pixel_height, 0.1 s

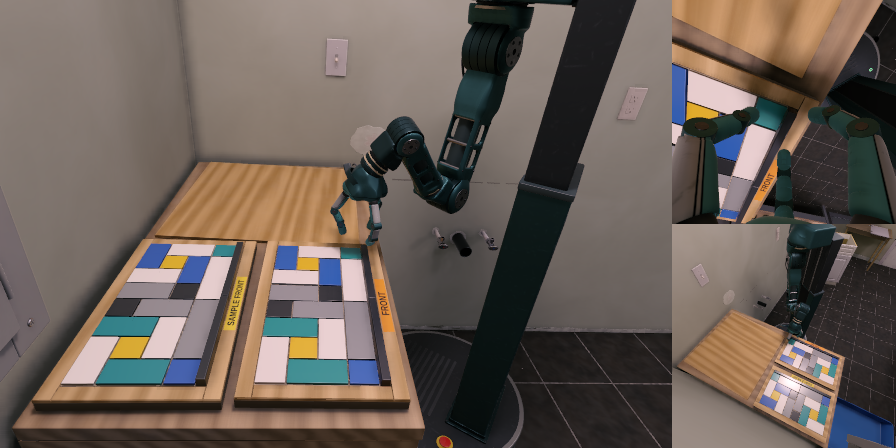R 86 480 834, 0 100 0, 99 0 -10, 66, tips 0 -42 152, 35 20 152, -36 21 153. Base. Camera 565, 3 49 87, 100 -6 0

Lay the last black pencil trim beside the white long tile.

R355215094501510500502t500499500i501500500m499500500 B500500500
